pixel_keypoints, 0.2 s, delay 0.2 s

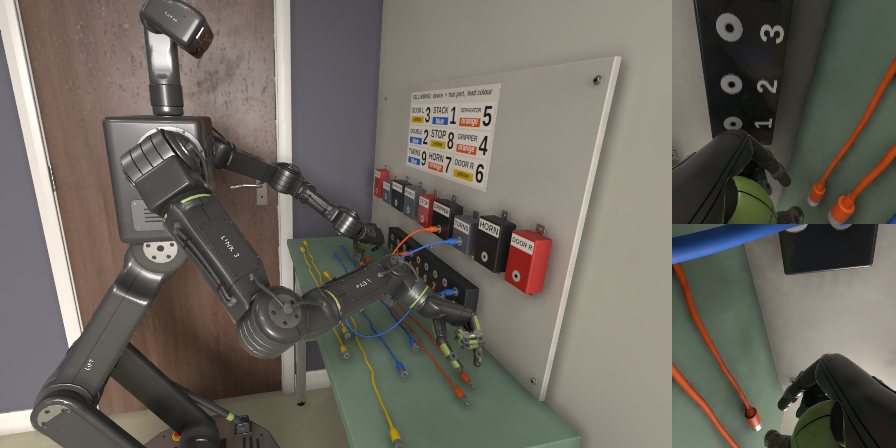R 254 266 714, 21 87 -44, 97 -13 21, 11, tips 15 28 124, 15 66 125, 7 43 74, -10 40 66, -21 39 60. L 113 89 1284, -11 46 88, -97 13 -19, 12, tips 15 -28 124, 16 -65 126, 6 -43 74, -10 -40 66, -21 -39 59. Base. Camera 497, 2 -96 -29

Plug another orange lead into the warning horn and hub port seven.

R607620504622712506633708504t500500500i501500500m500500500r500500499l500500500 L537523503528546504534544502t501500500i500500500m500500500r500500500l500500500 B500500500
